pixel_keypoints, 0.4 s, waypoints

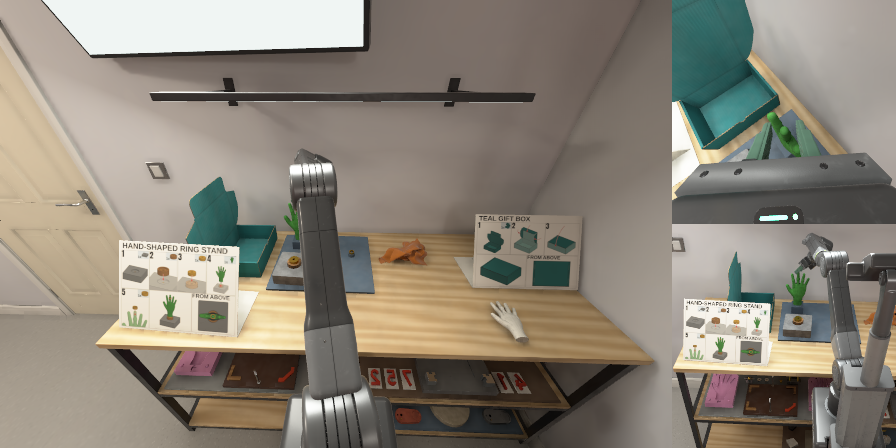R -174 -112 1007, -52 45 73, 58 -44 69, 34. Base. Camera 722, 0 -84 -54

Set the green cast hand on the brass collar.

R473444511457470511465464510 B500500500
